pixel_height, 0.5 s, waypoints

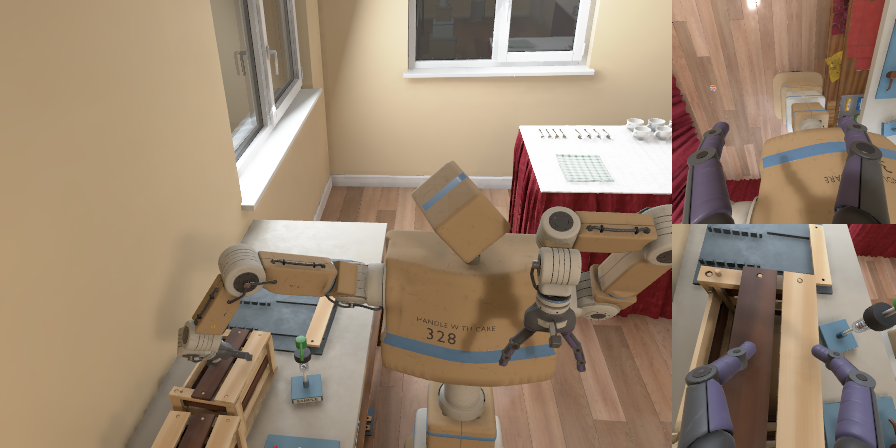R -351 1093 1168, 23 78 58, 96 -10 -25, 66, tips 0 -42 146, 0 41 147. L 363 832 833, 0 100 0, -99 0 17, 126, tips 0 75 146, 0 -74 147. Base. Camera 1271, -3 50 86, 100 6 0

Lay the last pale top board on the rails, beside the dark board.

R248324238500499501499t500500501i500500500 L542362439 B500500500
